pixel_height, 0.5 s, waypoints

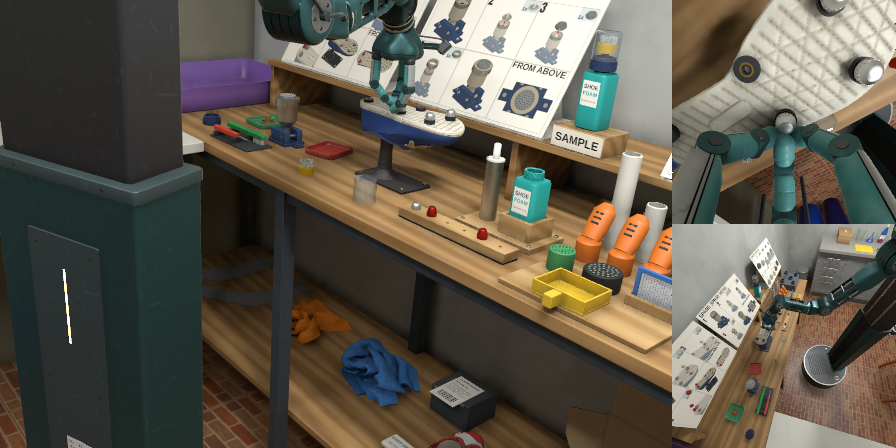R 129 329 1436, -2 100 0, -43 -1 -90, 2, tips 0 -12 149, 8 5 151, 5 -3 140. Base. Camera 504, 2 38 93, 100 -6 0

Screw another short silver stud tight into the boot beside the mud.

R401103179501500497517t500493504i508504501m478513513 B500500499
